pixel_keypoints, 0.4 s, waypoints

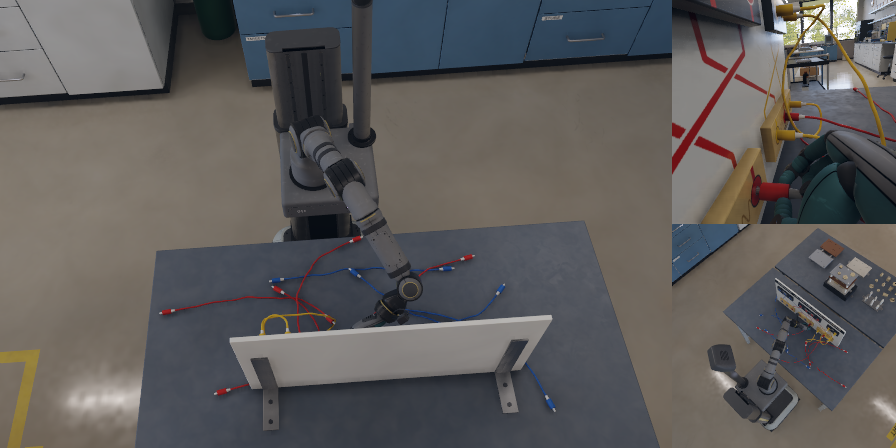R 64 334 1571, -7 99 13, -99 -8 10, 2, tips 9 29 90, 15 48 93, 5 38 52. Base. Camera 1574, -3 -54 -84

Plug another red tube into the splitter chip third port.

R528630498526699496521698496t510527478i508470471m500500500 B500500500
